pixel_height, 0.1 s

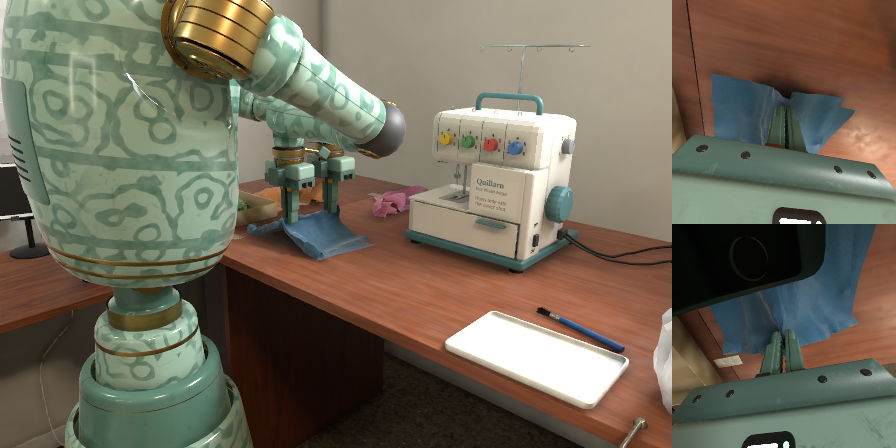R -98 353 1143, 0 100 1, 71 0 -70, 6. L -12 353 1220, 0 100 0, 72 0 -70, 2. Base. Camera 416, 0 31 95, 100 0 0

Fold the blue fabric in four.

R289212072500500500499 L329202073500500500502
